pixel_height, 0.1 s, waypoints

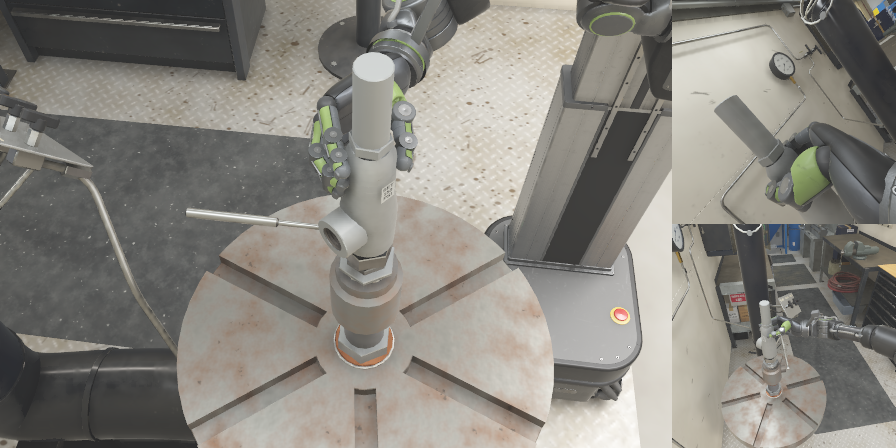R 23 479 394, 25 11 -96, -97 0 -25, 42, tips 16 21 113, 24 79 114, 7 80 114, -11 82 111, -28 83 97. Camera 868, -2 83 56, 100 2 0

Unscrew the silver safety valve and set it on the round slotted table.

R370162389500456500485t502515497i500494500m500495499r500497500l500499500
